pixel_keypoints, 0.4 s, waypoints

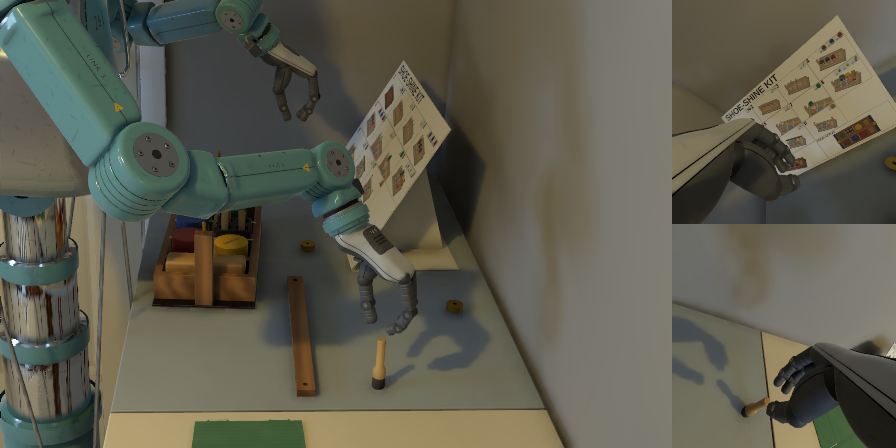R 66 130 1383, -5 91 41, 82 27 -51, 21, tips 15 29 125, 24 65 125, 6 65 126. L -76 -205 1855, -5 91 41, -93 11 -36, 13, tips 15 -33 124, 24 -61 125, 6 -61 125. Base. Camera 800, 5 -91 -41

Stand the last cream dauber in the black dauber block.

R551557511531664511558681510t500500500i501500500m500500500 L461239500451334500466333499i500500501m500500500 B500500500
